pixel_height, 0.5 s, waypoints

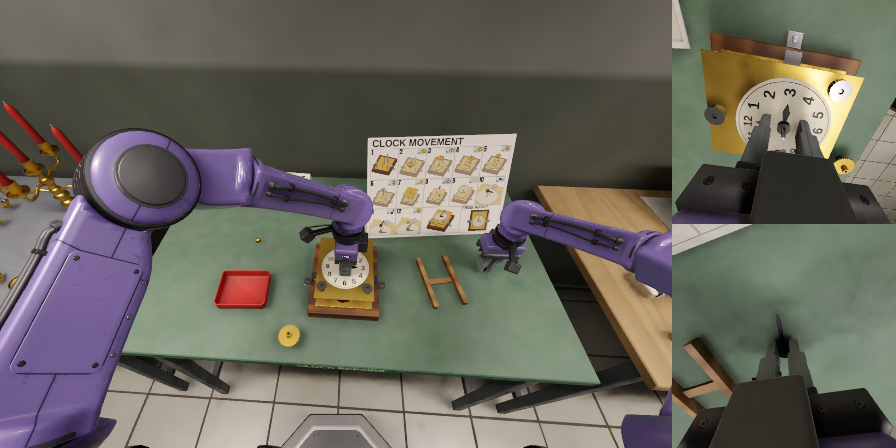R 423 678 411, 0 100 -1, 100 0 -5, 15. L 24 592 364, 0 100 0, -8 0 -100, 34. Base. Head 0 50. Camera 696, 0 77 64, 100 0 0

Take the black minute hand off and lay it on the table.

R483266014500500500485 L345263104 B500500500
